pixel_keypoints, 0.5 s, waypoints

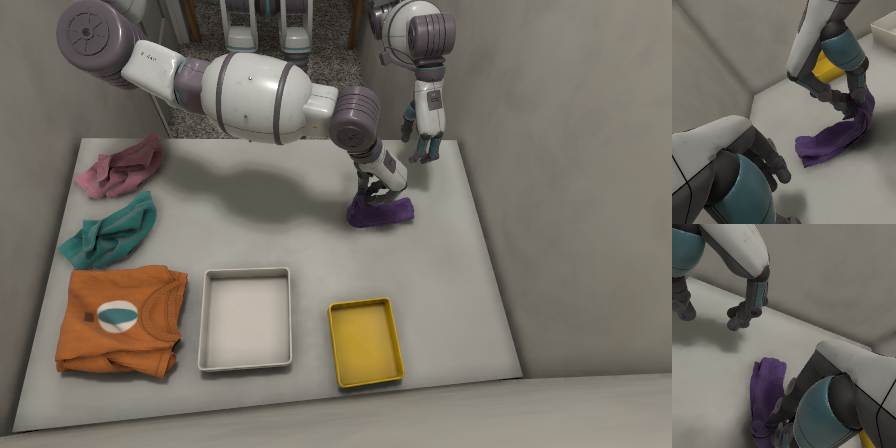R 78 -75 841, -30 36 88, 92 37 16, 0, tips 19 44 154, 31 62 155, 6 62 154. L 190 -196 904, -13 41 90, -35 -87 35, 42, tips 21 -27 153, 30 -89 155, 6 -89 155. Base. Camera 822, 13 -41 -90

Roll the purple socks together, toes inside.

R554412501t505530488i498481492m501493496 L591334500568367502580400499t500500500 B500500500
